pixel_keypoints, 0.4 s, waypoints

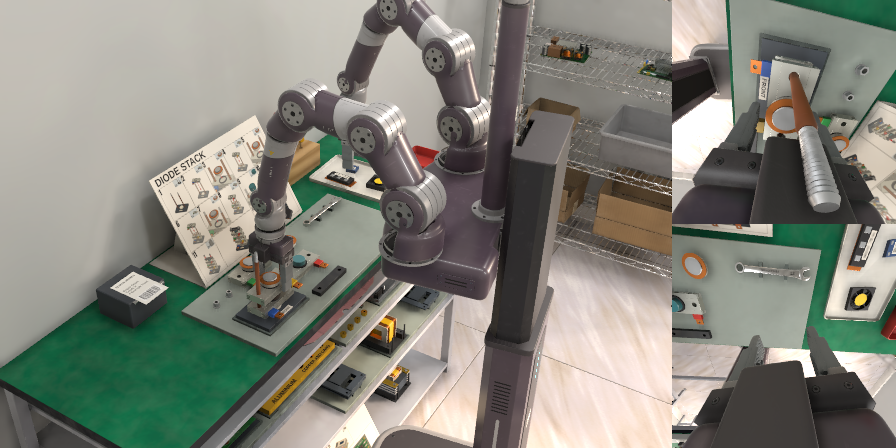R 42 -175 2301, 0 83 56, 30 -53 79, 63. L -147 129 2031, 1 83 55, -84 -29 45, 66. Base. Camera 1324, 0 -83 -55

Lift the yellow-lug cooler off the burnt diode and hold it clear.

R515340500 L433518501426575498447587503 B501500500
